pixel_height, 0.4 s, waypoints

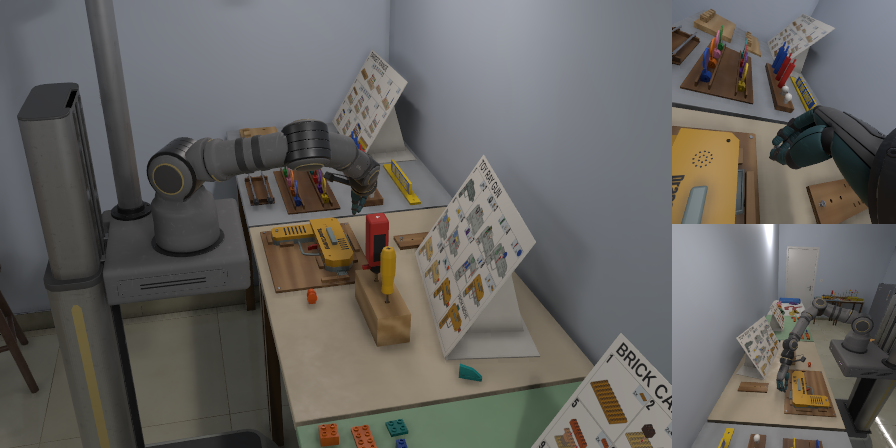R 45 819 1651, -22 96 17, 39 -7 92, 2, tips 13 32 104, 20 48 105, 5 46 104. Base. Camera 901, 0 46 89, 100 1 0

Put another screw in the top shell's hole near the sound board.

R335211069507492509498t500503499i500498499m500500500 B500500500
